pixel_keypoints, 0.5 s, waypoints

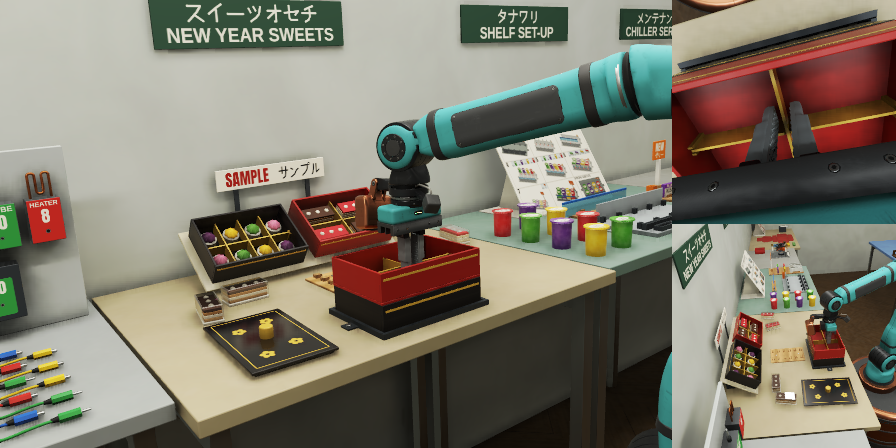R 138 80 1095, 7 97 21, -84 17 -52, 15. Camera 1246, -7 -97 -22

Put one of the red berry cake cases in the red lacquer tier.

R571447495590539504558551485
